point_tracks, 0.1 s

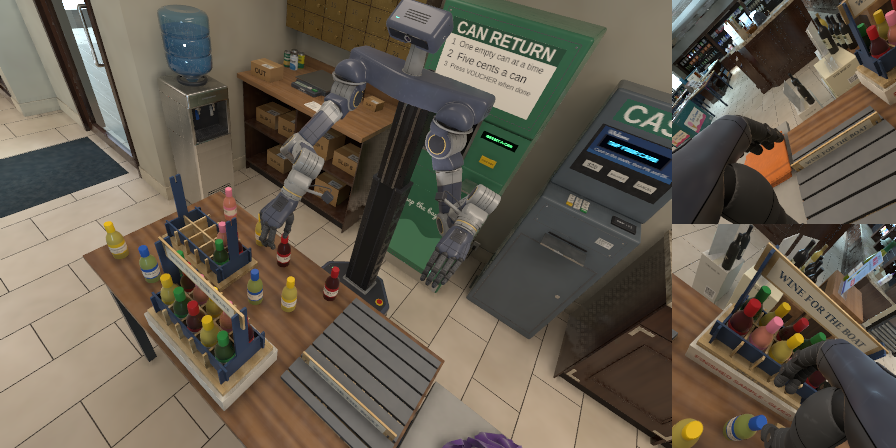R -168 44 944, -16 71 68, -62 46 -63, 39, tips 15 20 125, 23 74 126, 7 74 125, -10 40 66, -21 39 60. L 270 128 912, -29 82 50, 54 -29 79, 96, tips 15 12 123, 21 -106 124, 4 -106 125, -13 -107 122, -28 -104 102. Base. Camera 1013, 15 -72 -67
0: (279.0, 207.5, 0.862)
1: (284.5, 233.4, 0.963)
2: (269.4, 243.4, 0.925)
3: (0.015, 0.020, 0.125)
4: (0.023, 0.074, 0.126)
5: (0.007, 0.074, 0.125)
6: (-0.010, 0.040, 0.066)
7: (-0.021, 0.039, 0.060)
10: (451.5, 234.4, 0.852)
11: (437.4, 260.7, 0.958)
12: (424.6, 277.2, 0.866)
13: (0.015, 0.012, 0.123)
14: (0.021, -0.106, 0.124)
15: (0.004, -0.106, 0.125)
16: (-0.013, -0.107, 0.122)
17: (-0.028, -0.104, 0.102)
base: (0.000, 0.000, 0.000)

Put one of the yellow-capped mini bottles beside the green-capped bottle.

0: (292.4, 215.8, 0.876)
1: (296.7, 240.7, 0.976)
2: (282.4, 251.0, 0.938)
4: (0.023, 0.073, 0.126)
6: (-0.010, 0.040, 0.065)
10: (451.4, 234.3, 0.852)
11: (437.3, 260.6, 0.958)
12: (424.5, 277.1, 0.866)
